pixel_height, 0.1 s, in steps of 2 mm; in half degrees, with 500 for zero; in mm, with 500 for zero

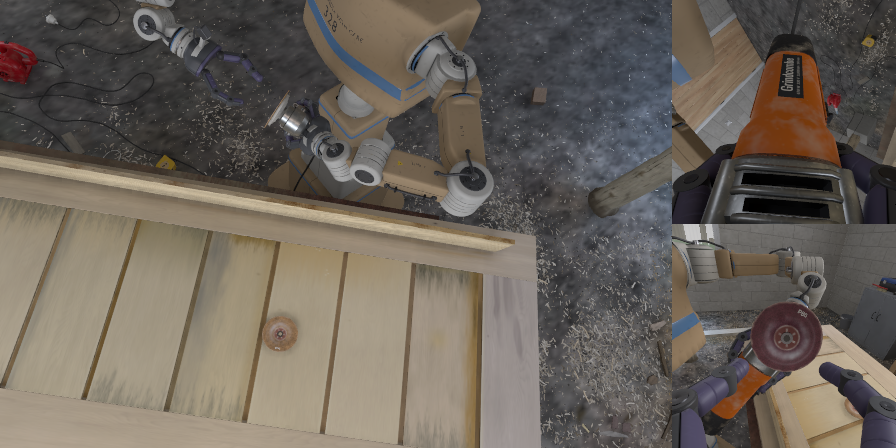R -108 908 678, 85 27 -46, -46 -6 -89, 63, tips 0 -40 146, 0 40 146. L -2 1014 683, -44 48 76, -44 63 -64, 50, tips 0 36 145, 0 -31 147. Camera 2216, 9 93 37, 100 -10 0

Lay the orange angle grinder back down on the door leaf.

R235079658500500500502t500499500i500500500 L294120602504490491485t500464487i500549473
